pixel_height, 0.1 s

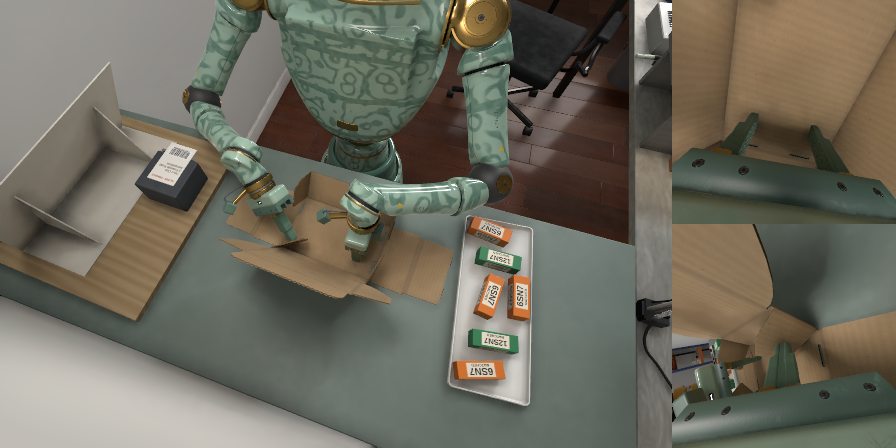R -136 768 339, 44 67 -60, -67 69 28, 0. L 32 805 332, 0 100 0, 32 0 95, 70. Base. Camera 820, -3 90 43, 100 4 0

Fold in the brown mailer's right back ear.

R294241042500502504500 L361244007500499500501 B500500500
